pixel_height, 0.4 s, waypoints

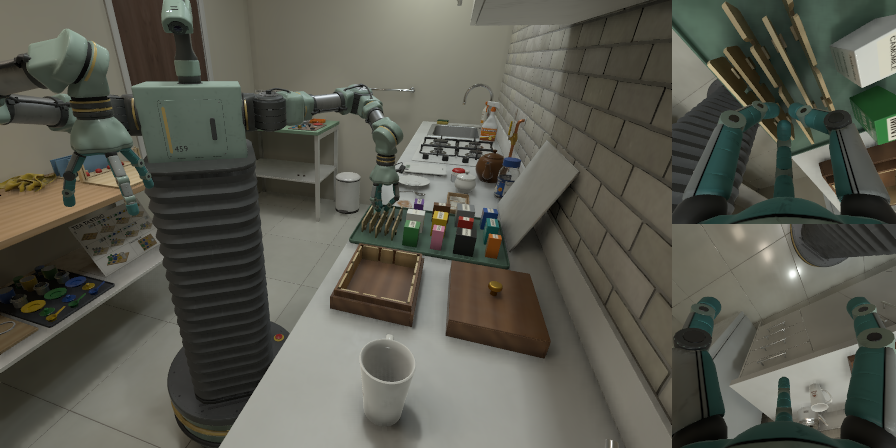R -422 250 622, 0 100 0, 96 0 27, 142, tips 0 -82 147, 71 41 147, -71 41 147. L 161 457 1066, -1 100 0, 95 1 -32, 14, tips 0 15 147, 13 -7 147, -13 -7 147. Base. Camera 533, 1 44 90, 100 -1 0

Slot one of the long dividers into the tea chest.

R117195283500500500500 L380214046500500500501t500501500i500500500m500500500 B500500500
